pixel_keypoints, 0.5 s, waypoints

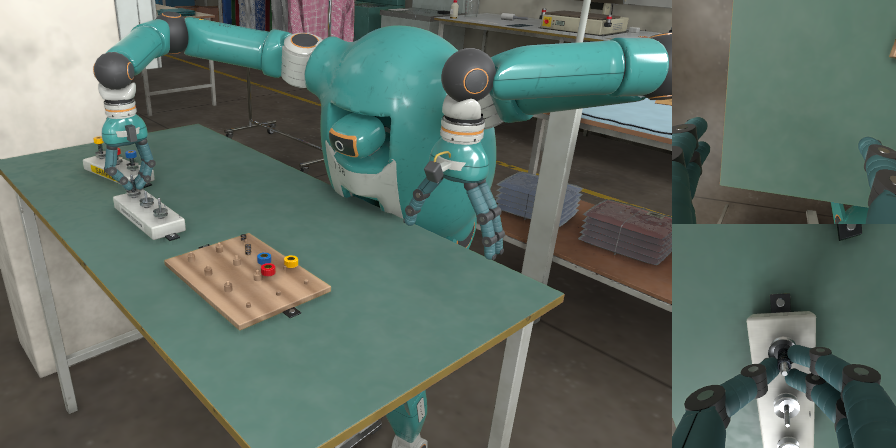R -432 -89 1248, 1 90 44, 76 -29 57, 4, tips 0 -12 146, 12 11 147, -12 8 146. L 175 11 893, -2 90 43, -74 -30 60, 126, tips 0 75 145, 12 -74 147, -12 -74 147. Camera 531, 2 -90 -43

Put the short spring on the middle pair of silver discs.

R288356500289440498305433503t500494500i500505500m500508500 L621398500
